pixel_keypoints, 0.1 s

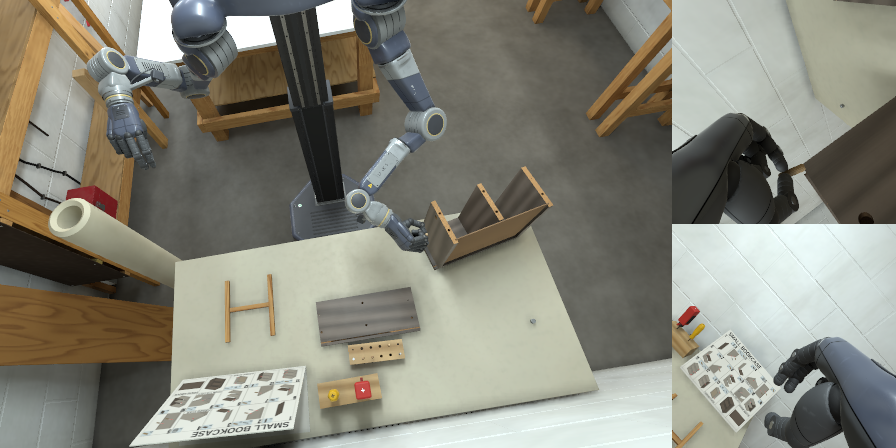R -468 -160 873, 14 81 57, 35 50 -79, 30, tips 15 24 124, 23 69 125, 6 69 126, -10 40 66, -21 39 59. L 272 33 1019, 97 -8 24, -14 -97 22, 0, tips 18 -36 106, 19 -54 108, 6 -43 68, -10 -41 60, -22 -40 55. Base. Camera 2031, -8 -40 -91

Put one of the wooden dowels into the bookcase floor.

R291333500314397503313410497t500500500m500500500r500500500l500500499 L565519485601505497603514495t500498499i501503499m500500500r500500500l500501500 B500500500
